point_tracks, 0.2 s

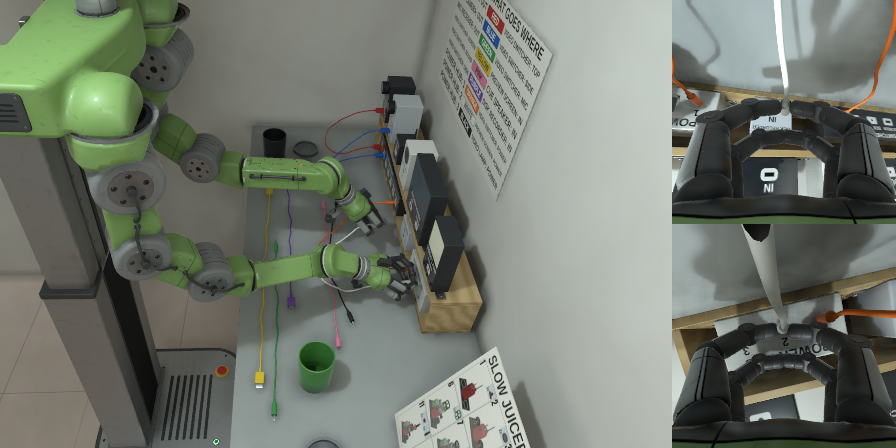R 200 144 1370, 86 22 46, -9 -82 57, 6, tips 19 -12 130, 18 11 130, -18 5 129, -18 -6 129. L 111 -1 1476, 54 48 69, -29 -67 68, 6, tips 18 12 130, 18 -10 130, -18 -5 129, -18 6 129. Base. Camera 1070, 9 -73 -68
0: (373.4, 269.9, 1.315)
1: (412.2, 282.4, 1.362)
2: (410.4, 273.6, 1.377)
3: (0.019, -0.012, 0.130)
4: (0.018, 0.011, 0.130)
5: (-0.018, 0.005, 0.129)
6: (-0.018, -0.006, 0.129)
10: (352.2, 201.2, 1.393)
11: (372.7, 219.5, 1.485)
12: (375.8, 225.7, 1.467)
13: (0.018, 0.012, 0.130)
14: (0.018, -0.010, 0.130)
15: (-0.018, -0.005, 0.129)
16: (-0.018, 0.006, 0.129)
base: (0.000, 0.000, 0.000)

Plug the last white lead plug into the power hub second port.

0: (376.2, 269.8, 1.316)
1: (414.7, 281.3, 1.365)
2: (413.3, 274.6, 1.376)
3: (0.019, 0.006, 0.118)
4: (0.020, -0.016, 0.110)
5: (-0.018, -0.018, 0.110)
6: (-0.018, 0.017, 0.111)
10: (352.6, 201.4, 1.394)
11: (373.4, 220.4, 1.484)
12: (375.8, 225.1, 1.470)
13: (0.019, 0.006, 0.126)
14: (0.019, 0.002, 0.122)
15: (-0.018, 0.004, 0.124)
16: (-0.018, -0.004, 0.123)
